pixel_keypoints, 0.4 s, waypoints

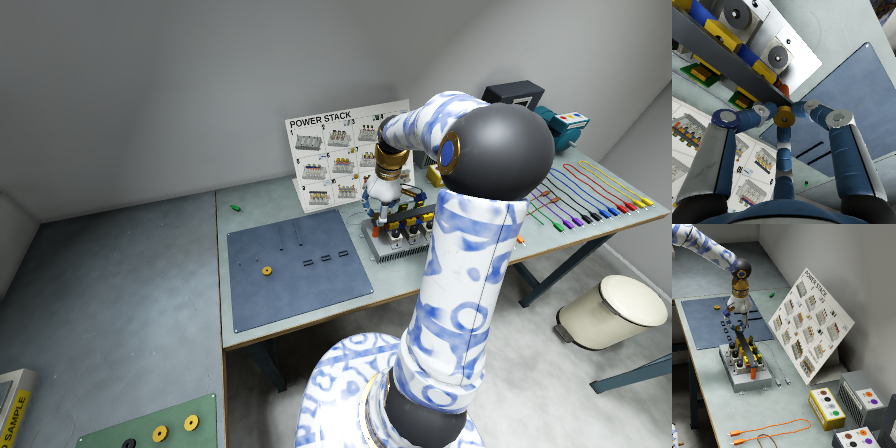R 117 -23 762, -2 65 76, -87 37 -34, 19, tips 0 -17 146, 16 9 146, -16 9 146. Base. Camera 690, 0 -65 -76

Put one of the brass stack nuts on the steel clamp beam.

R548438504545485500537490507t500510495i488493493m514492492 B500500500
